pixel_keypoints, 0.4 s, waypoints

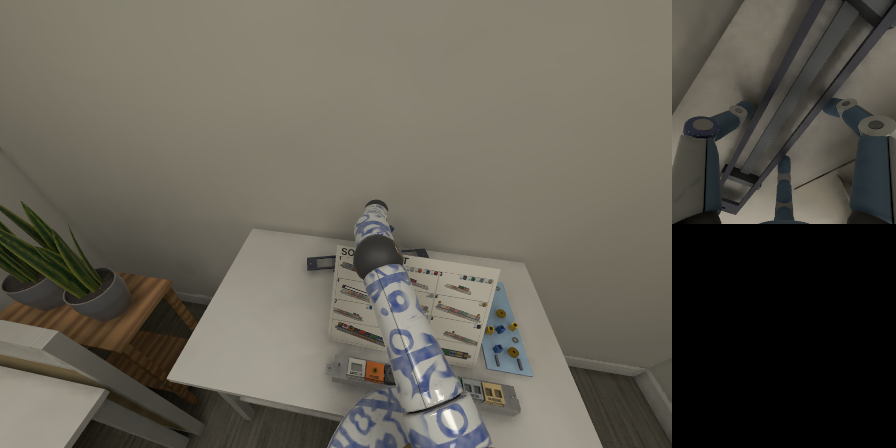R 122 137 1007, -1 70 72, 10 71 -69, 90, tips 0 -47 149, 48 28 146, -49 28 147. Base. Camera 812, 0 -73 -69

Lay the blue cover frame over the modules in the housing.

R534521500529538496534569504t500509502i500500500m500500500 B500500500
